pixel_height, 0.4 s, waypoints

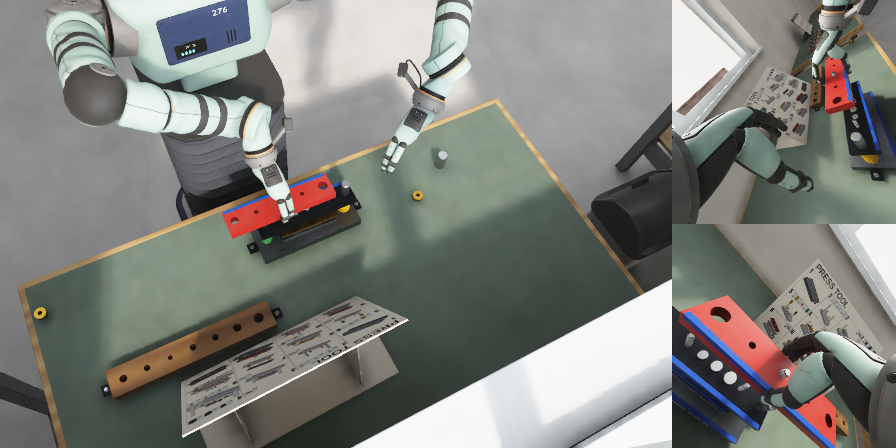R -73 1048 569, 0 100 0, 44 0 -90, 49, tips 13 8 105, 20 70 105, 5 70 105. L 163 965 642, -13 99 -11, 46 16 88, 69, tips 13 2 105, 20 -80 105, 5 -81 105. Base. Camera 1229, 4 89 45, 100 -4 0

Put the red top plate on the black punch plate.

R303190178500503500485t506553476i497469492m499472490 L395154264500500500501t500501500i500499500m500500500 B500500500
